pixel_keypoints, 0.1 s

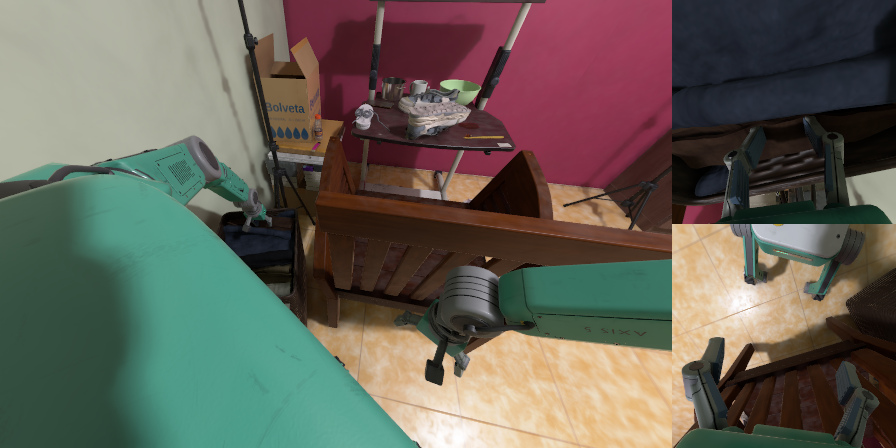R 190 255 474, 0 68 73, -73 -50 46, 116. L -333 -2 1027, 1 43 90, -100 -3 2, 48. Base. Head 43 47. Camera 1163, 0 -68 -74

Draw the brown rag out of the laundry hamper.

R609648500 L418479501420497501434498501 B500500500 E500501
